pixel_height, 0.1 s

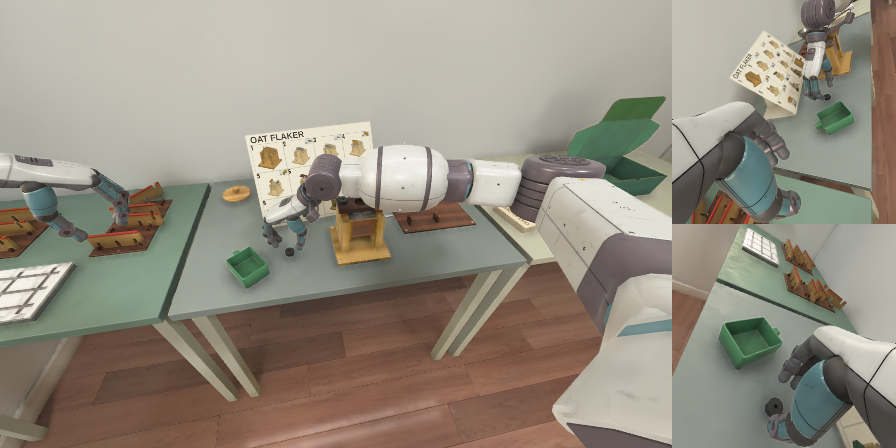R -140 521 509, 0 100 0, -97 0 25, 48, tips 21 24 153, 30 92 155, 6 93 154. L -488 342 387, 0 100 0, -65 0 -76, 48, tips 21 -24 153, 30 -92 155, 6 -92 154. Base. Head -30 41. Camera 566, 0 66 75, 100 0 0

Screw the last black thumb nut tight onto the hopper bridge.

R287245034500500500489t500506500i500495500m500496500 L098223224t500500500i500500500m500501500 B500500500
